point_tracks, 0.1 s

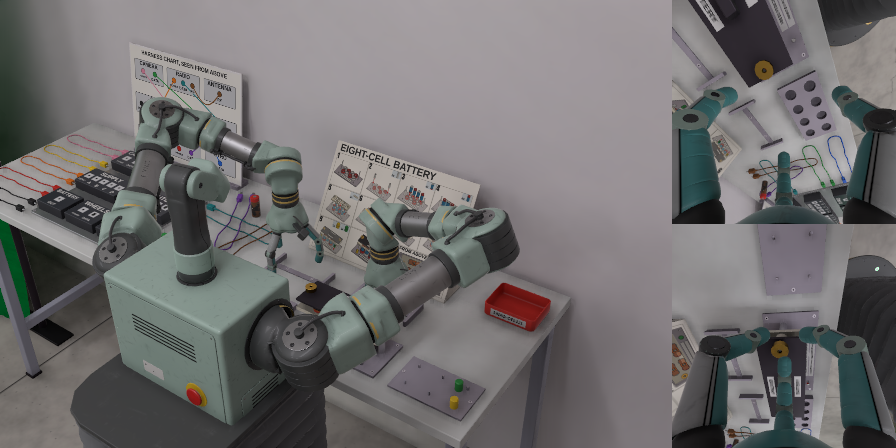R 115 191 1758, 10 83 55, -94 27 -23, 39, tips 0 -27 146, 24 14 146, -24 14 147. L -106 76 1883, 3 84 55, -55 47 -69, 116, tips 0 67 147, 56 -33 147, -57 -33 147. Base. Camera 1263, -3 -84 -55
0: (384.9, 267.2, 1.692)
1: (401.2, 307.8, 1.765)
2: (375.9, 315.8, 1.751)
3: (0.000, -0.027, 0.146)
4: (0.024, 0.014, 0.146)
5: (-0.024, 0.014, 0.147)
10: (285.7, 211.9, 1.817)
11: (271.2, 270.9, 1.836)
12: (305.9, 241.5, 1.930)
13: (0.000, 0.067, 0.147)
14: (0.056, -0.033, 0.147)
15: (-0.057, -0.033, 0.147)
base: (0.000, 0.000, 0.000)

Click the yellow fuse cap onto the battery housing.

0: (388.7, 275.5, 1.677)
1: (404.7, 311.7, 1.759)
2: (387.8, 327.7, 1.726)
4: (0.025, 0.015, 0.146)
5: (-0.023, 0.015, 0.146)
10: (261.6, 195.5, 1.835)
11: (243.6, 257.0, 1.845)
12: (286.1, 223.3, 1.957)
13: (0.000, 0.081, 0.147)
14: (0.070, -0.040, 0.147)
15: (-0.071, -0.041, 0.147)
